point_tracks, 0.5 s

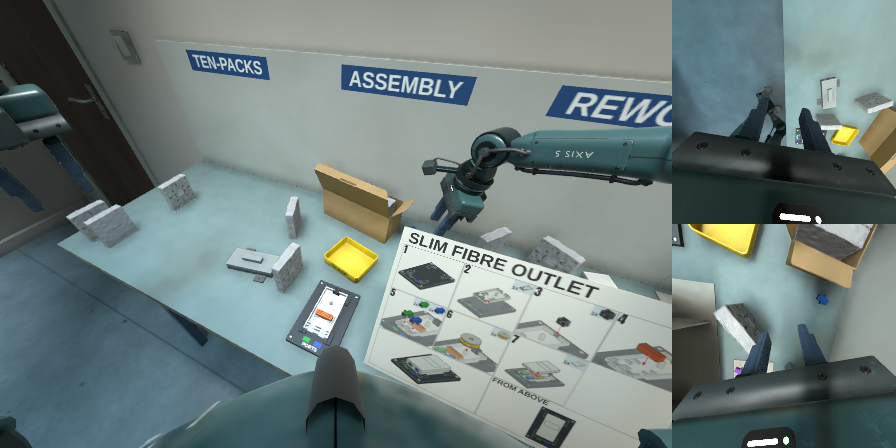R 244 -1 587, -17 63 76, 9 -75 65, 39. L -382 -45 339, 1 73 69, 64 -53 56, 45. Base. Head 0 43. Camera 524, 0 -73 -68
0: (466.0, 184.7, 0.497)
1: (439.4, 232.0, 0.568)
2: (435.0, 213.5, 0.606)
10: (-31.7, 96.6, 0.257)
11: (86.0, 180.4, 0.357)
12: (26.3, 201.9, 0.321)
base: (0.000, 0.000, 0.000)
head: (-0.001, 0.750)

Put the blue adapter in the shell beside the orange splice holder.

0: (459.7, 185.8, 0.556)
1: (423.3, 217.8, 0.644)
2: (431.6, 204.3, 0.674)
10: (-31.7, 96.9, 0.257)
11: (86.0, 180.7, 0.357)
12: (26.3, 202.2, 0.321)
